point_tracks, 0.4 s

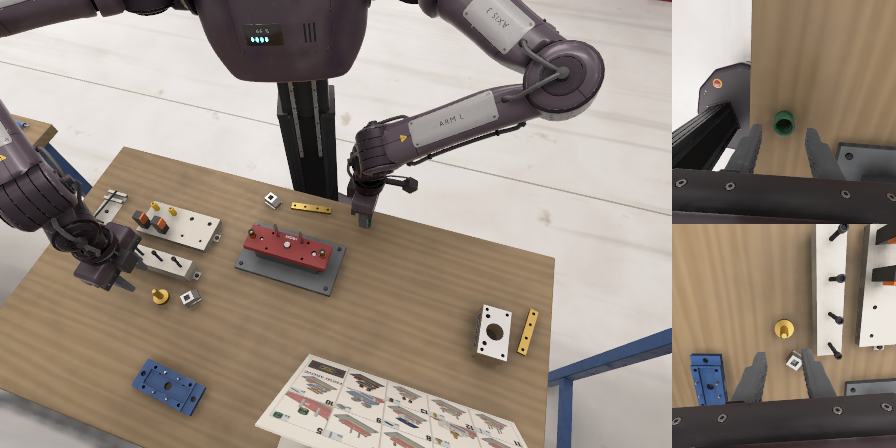R -405 104 782, 2 49 87, 30 -83 47, 36. L 73 -24 937, 3 49 87, -30 83 -46, 46. Base. Camera 857, -3 -49 -87
0: (100.7, 248.8, 0.678)
1: (125.6, 287.7, 0.769)
2: (140.9, 262.6, 0.796)
10: (367.9, 184.0, 0.833)
11: (361.7, 224.3, 0.922)
12: (369.1, 201.8, 0.952)
base: (0.000, 0.000, 0.000)

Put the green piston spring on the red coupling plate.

0: (101.2, 249.1, 0.678)
1: (126.0, 288.0, 0.769)
2: (141.3, 262.9, 0.795)
10: (367.9, 184.7, 0.835)
11: (361.7, 224.8, 0.924)
12: (369.1, 202.4, 0.955)
